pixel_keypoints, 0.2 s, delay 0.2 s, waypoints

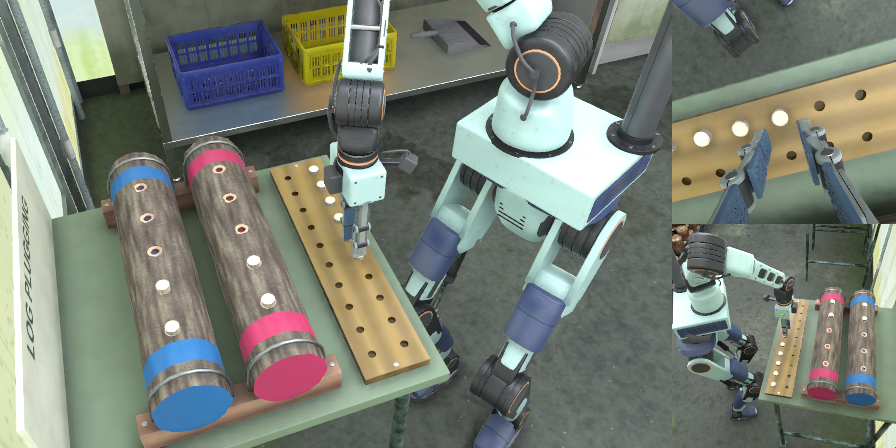R 32 24 1125, -1 71 71, 34 67 -66, 32. Base. Camera 887, 0 -70 -71

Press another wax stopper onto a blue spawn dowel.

R523452517516512516527542516 B500500500
